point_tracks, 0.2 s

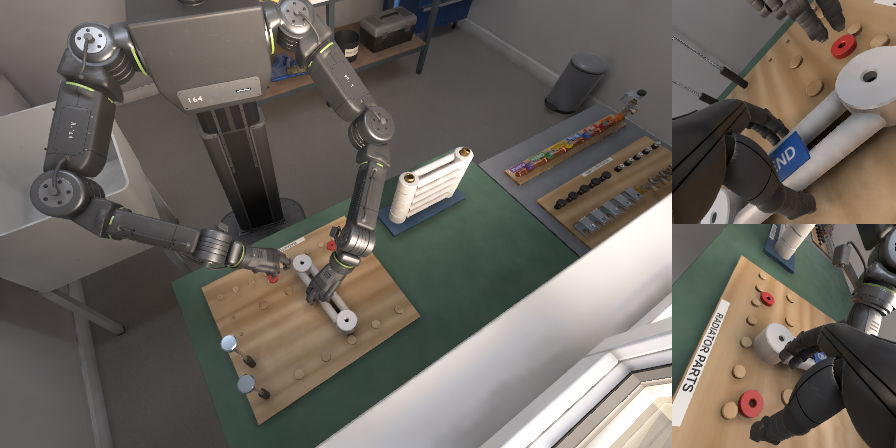R -174 116 860, -1 53 84, 98 -17 11, 65, tips 12 0 105, 20 78 105, 5 78 105, -8 33 56, -17 33 50. L -34 183 872, 1 59 81, 79 -50 35, 60, tips 12 -3 104, 20 -76 106, 5 -76 105, -8 -34 55, -18 -33 50. Base. Camera 1642, 2 -54 -84
0: (261.1, 245.2, 0.759)
1: (253.4, 269.6, 0.856)
2: (285.5, 263.8, 0.865)
3: (0.012, 0.000, 0.105)
4: (0.020, 0.078, 0.105)
5: (0.005, 0.078, 0.105)
6: (-0.008, 0.033, 0.056)
7: (-0.017, 0.033, 0.050)
10: (320.0, 269.5, 0.775)
11: (334.1, 282.3, 0.886)
12: (310.1, 299.2, 0.858)
13: (0.012, -0.003, 0.104)
14: (0.020, -0.076, 0.106)
15: (0.005, -0.076, 0.105)
16: (-0.008, -0.034, 0.055)
17: (-0.018, -0.033, 0.050)
base: (0.000, 0.000, 0.000)

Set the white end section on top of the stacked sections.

0: (261.2, 245.2, 0.759)
1: (253.4, 269.6, 0.856)
2: (285.7, 263.7, 0.865)
3: (0.013, 0.000, 0.105)
6: (-0.008, 0.034, 0.055)
10: (320.3, 269.4, 0.775)
11: (332.9, 283.1, 0.884)
12: (311.8, 298.1, 0.860)
13: (0.012, -0.008, 0.104)
14: (0.020, -0.072, 0.106)
15: (0.005, -0.071, 0.105)
17: (-0.017, -0.033, 0.049)
